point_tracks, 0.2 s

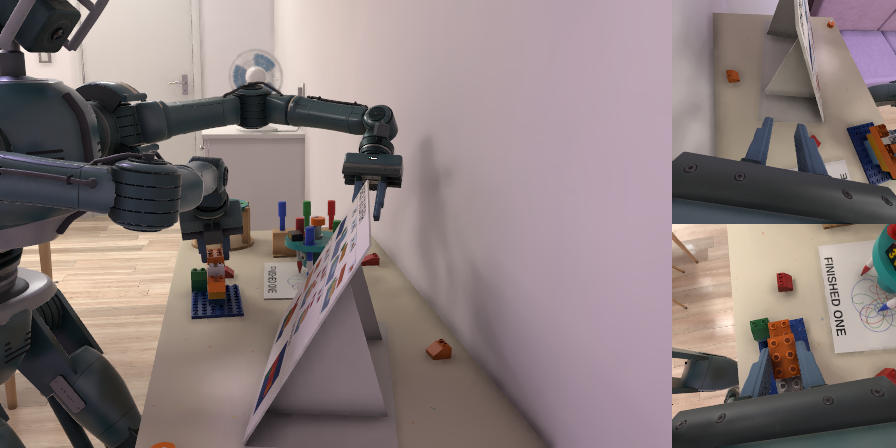R -234 58 1311, -6 68 73, 98 -11 18, 31. L 56 -21 1261, -16 86 -48, -98 -7 20, 29. Base. Camera 473, 2 -97 -24
0: (209.3, 210.0, 1.224)
1: (200.9, 254.7, 1.307)
2: (227.2, 251.6, 1.316)
10: (373.8, 159.1, 1.320)
11: (352.5, 210.7, 1.266)
12: (378.2, 212.4, 1.257)
base: (0.000, 0.000, 0.000)

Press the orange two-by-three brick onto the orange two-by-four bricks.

0: (207.5, 214.9, 1.223)
1: (208.8, 258.2, 1.309)
2: (219.2, 256.7, 1.313)
10: (373.8, 159.1, 1.319)
11: (352.5, 210.6, 1.266)
12: (378.2, 212.4, 1.256)
